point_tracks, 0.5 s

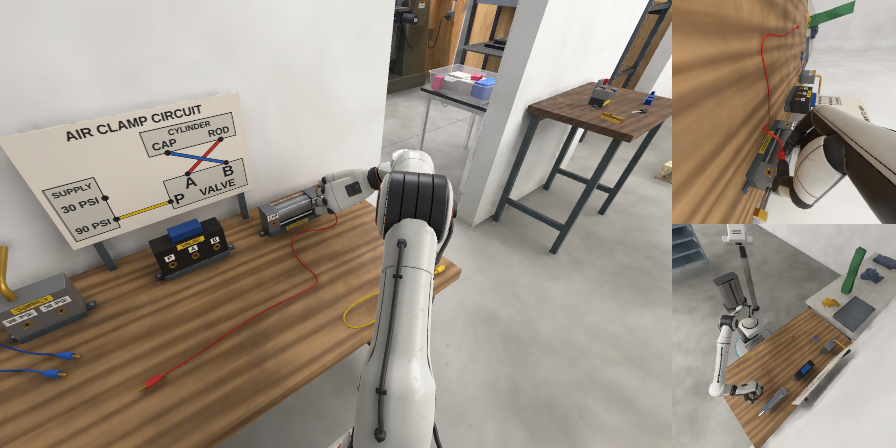R -37 -59 1020, -48 8 87, -80 37 -47, 0, tips 24 51 155, 26 81 157, 9 64 89, -15 61 80, -31 60 73. Base. Camera 1559, 0 -78 -63
0: (342.4, 198.6, 0.915)
1: (326.0, 203.0, 1.025)
2: (320.7, 205.2, 1.015)
3: (0.024, 0.051, 0.155)
4: (0.026, 0.081, 0.157)
5: (0.009, 0.064, 0.089)
6: (-0.015, 0.061, 0.080)
7: (-0.031, 0.060, 0.073)
base: (0.000, 0.000, 0.000)

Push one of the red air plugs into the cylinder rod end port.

0: (339.1, 196.6, 0.924)
1: (323.4, 200.8, 1.034)
2: (318.1, 202.9, 1.025)
3: (0.024, 0.054, 0.153)
4: (0.026, 0.078, 0.155)
6: (-0.015, 0.061, 0.079)
